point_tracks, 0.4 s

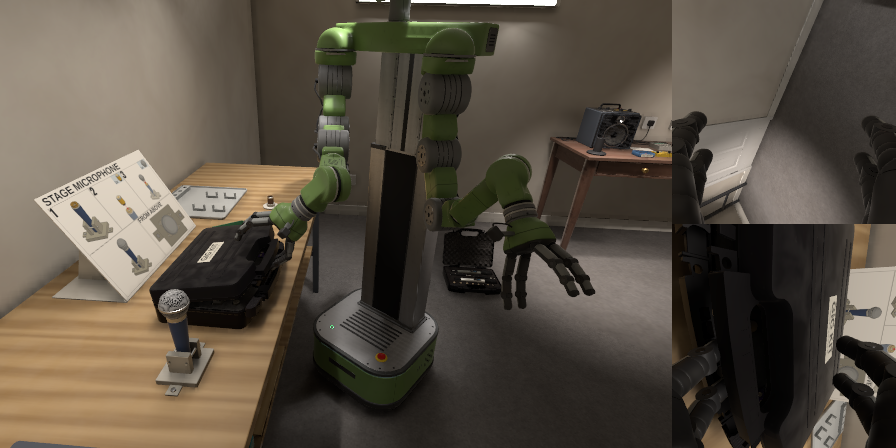R -192 58 932, -73 58 36, -68 -69 -26, 93, tips 18 -56 147, 18 53 147, -18 53 147, -18 -53 147. L 387 134 700, 11 94 -33, -32 35 88, 126, tips 18 74 147, 18 -74 147, -18 -74 147, -18 74 147. Base. Camera 590, 3 -90 -44
0: (290.3, 218.1, 0.888)
1: (273.6, 261.7, 0.946)
2: (240.1, 231.1, 0.917)
3: (0.018, -0.056, 0.147)
4: (0.018, 0.053, 0.147)
5: (-0.018, 0.053, 0.147)
6: (-0.018, -0.053, 0.147)
10: (525.2, 234.1, 0.740)
11: (514.0, 301.8, 0.765)
12: (578.2, 287.7, 0.636)
13: (0.018, 0.074, 0.147)
14: (0.018, -0.074, 0.147)
15: (-0.018, -0.074, 0.147)
16: (-0.018, 0.074, 0.147)
base: (0.000, 0.000, 0.000)

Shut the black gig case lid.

0: (294.4, 226.6, 0.897)
1: (277.4, 269.1, 0.955)
2: (244.9, 239.7, 0.926)
3: (0.018, -0.053, 0.147)
10: (525.1, 234.1, 0.740)
11: (514.0, 301.8, 0.765)
12: (578.1, 287.5, 0.636)
